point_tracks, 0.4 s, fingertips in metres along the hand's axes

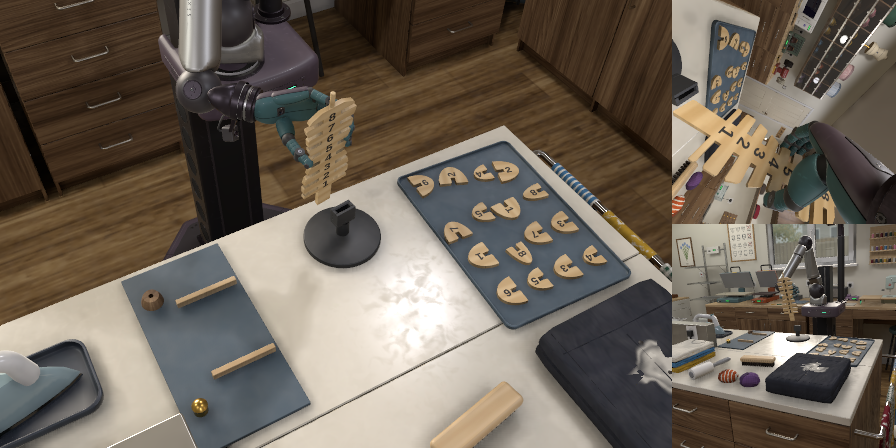R -12 -124 1171, 60 72 -35, 79 -51 33, 63, tips 15 3 125, 21 81 125, 3 80 125, -13 88 122, -28 78 109. Base. Camera 1950, 1 -66 -75
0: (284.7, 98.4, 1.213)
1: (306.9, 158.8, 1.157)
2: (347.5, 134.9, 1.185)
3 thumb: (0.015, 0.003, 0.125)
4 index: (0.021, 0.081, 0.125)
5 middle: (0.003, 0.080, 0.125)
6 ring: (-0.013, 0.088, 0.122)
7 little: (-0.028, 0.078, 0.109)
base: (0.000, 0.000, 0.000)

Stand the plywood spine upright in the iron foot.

0: (301.5, 93.9, 1.256)
1: (327.3, 140.2, 1.182)
2: (359.6, 121.9, 1.206)
3 thumb: (0.015, 0.036, 0.121)
4 index: (0.020, 0.062, 0.123)
5 middle: (0.004, 0.071, 0.123)
6 ring: (-0.013, 0.083, 0.121)
